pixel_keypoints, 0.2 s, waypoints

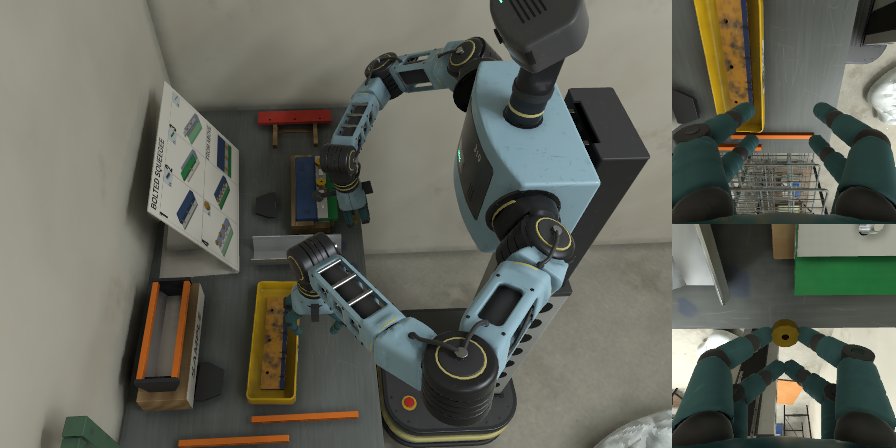R 60 -16 1363, 25 58 78, -6 -79 60, 19, tips 19 -16 130, 19 19 131, -19 6 128, -19 -6 128. L -39 189 1050, -1 61 80, 100 -3 4, 54, tips 19 35 131, 19 -35 131, -19 -35 130, -19 34 131. Base. Camera 1125, 1 -61 -80

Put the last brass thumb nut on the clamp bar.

R510425470522474479519463472t500508498i500486495m500496499r500504498 L478596500t500500500i500501501m500500500r500500500 B500500500
